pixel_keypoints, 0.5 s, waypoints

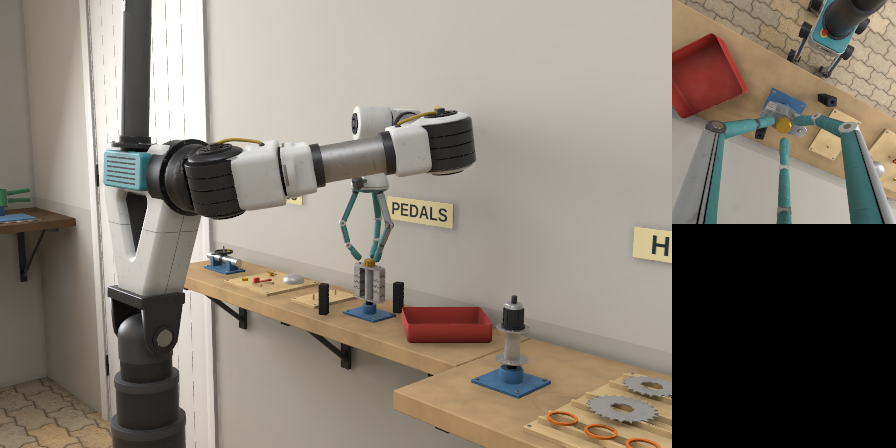R 75 69 1633, 0 99 16, -62 -13 77, 34, tips 0 -23 200, 20 12 199, -20 12 199. Camera 469, 0 -99 -16

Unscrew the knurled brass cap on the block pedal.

R533472501539554502525550499t500505500i497498500m503498500
